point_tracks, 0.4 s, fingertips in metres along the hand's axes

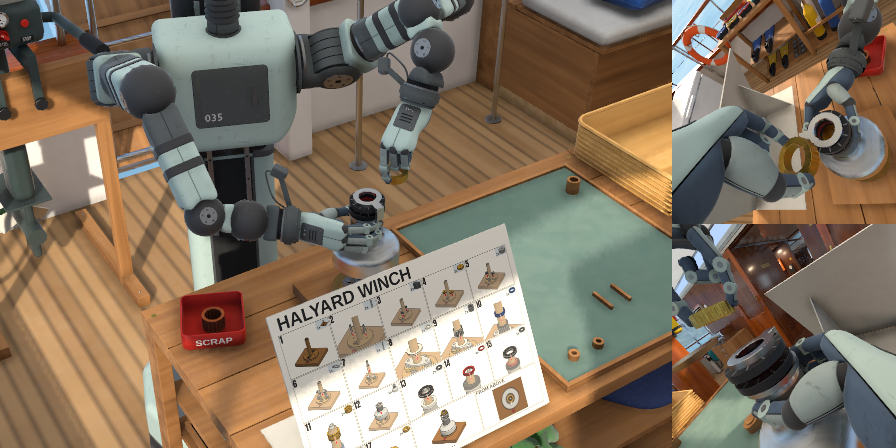R 52 -9 1692, 82 -22 53, 56 48 -68, 44, tips 12 11 104, 17 67 105, 3 68 105, -11 69 102. L 97 -91 1638, 1 71 70, 47 -62 63, 24, tips 13 -15 105, 13 -64 105, 6 -38 52, -8 -36 47. Base. Camera 1172, 0 -81 -59
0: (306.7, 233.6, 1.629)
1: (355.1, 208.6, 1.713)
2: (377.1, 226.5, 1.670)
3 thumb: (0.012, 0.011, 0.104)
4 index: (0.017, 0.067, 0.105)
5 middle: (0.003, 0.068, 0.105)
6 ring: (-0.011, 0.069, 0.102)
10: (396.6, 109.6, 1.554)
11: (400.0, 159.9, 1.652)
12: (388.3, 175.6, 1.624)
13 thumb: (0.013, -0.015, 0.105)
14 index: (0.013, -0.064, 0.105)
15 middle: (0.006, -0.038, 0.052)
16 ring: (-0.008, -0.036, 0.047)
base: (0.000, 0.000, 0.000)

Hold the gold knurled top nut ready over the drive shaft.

0: (306.1, 232.8, 1.628)
1: (357.1, 209.9, 1.708)
2: (374.0, 223.6, 1.674)
3 thumb: (0.014, 0.049, 0.092)
4 index: (0.017, 0.045, 0.100)
5 middle: (0.004, 0.055, 0.102)
6 ring: (-0.010, 0.063, 0.102)
10: (376.8, 125.8, 1.518)
11: (379.2, 178.0, 1.612)
12: (371.1, 189.0, 1.594)
13 thumb: (0.014, -0.038, 0.099)
14 index: (0.015, -0.042, 0.099)
